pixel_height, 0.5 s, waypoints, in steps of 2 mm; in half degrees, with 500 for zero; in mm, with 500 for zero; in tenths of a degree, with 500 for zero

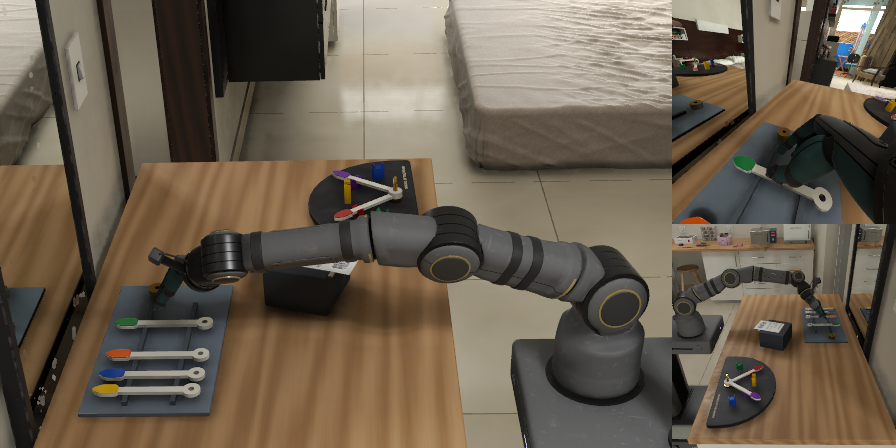R -303 943 1399, -61 79 1, 2 0 100, 10, tips 12 24 105, 12 56 105, 6 37 62. Base. Camera 1852, -2 50 86, 100 3 0

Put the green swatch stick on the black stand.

R162320432500500500501t500500500i500500500m500500500 B500500500
